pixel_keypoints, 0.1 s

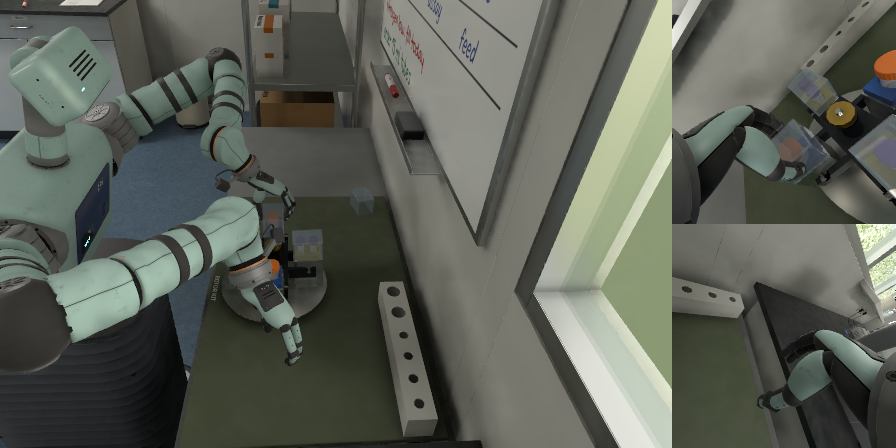R -89 187 738, -4 79 61, 63 49 -60, 60, tips 12 3 105, 17 75 105, 3 75 105. L -143 -20 1060, -4 80 60, -99 3 -11, 41, tips 13 -12 104, 18 -66 105, 3 -67 105. Base. Camera 801, 4 -79 -61

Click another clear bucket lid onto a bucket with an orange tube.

R441594500432651498457697502t500500500m500500500 L435421503427489504447488502t502473493i499518496m500509498 B500500500
